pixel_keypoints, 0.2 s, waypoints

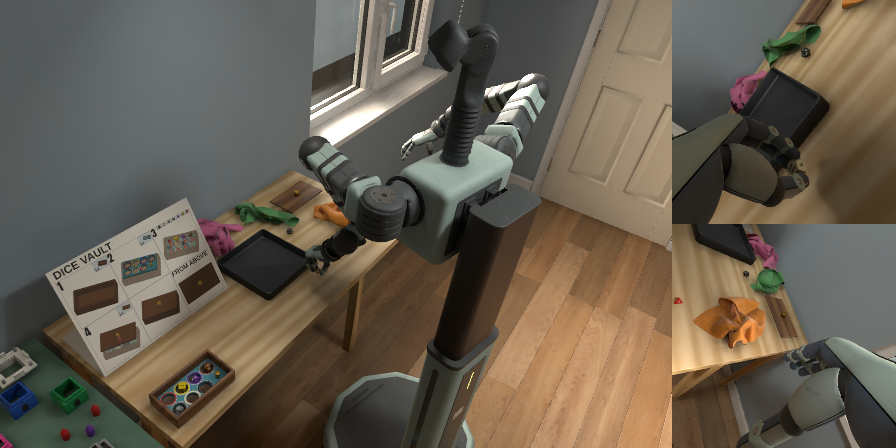R 286 -227 1915, -10 79 61, -99 -12 0, 81, tips 13 -10 103, 18 89 104, 3 90 105, -11 90 102. L -55 136 1630, -8 78 62, 77 44 -46, 14, tips 13 -24 104, 20 -50 105, 6 -51 106, -9 -36 48. Base. Camera 1194, 8 -78 -62

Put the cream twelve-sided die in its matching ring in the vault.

R587356500 L464544462466591467460588461t500493498i499500499m500504498r500500500 B500500500
